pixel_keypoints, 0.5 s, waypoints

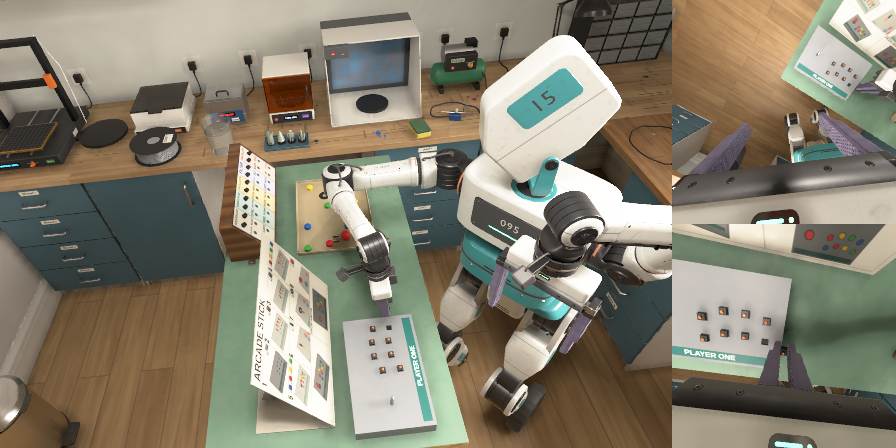R 130 227 1235, 18 67 72, -9 -72 69, 13. L 345 172 815, 7 69 72, -70 -48 53, 128. Base. Camera 1951, -7 -69 -72

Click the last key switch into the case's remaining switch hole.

R544606482549649486548639479 L708582499655607500731681500 B500500500
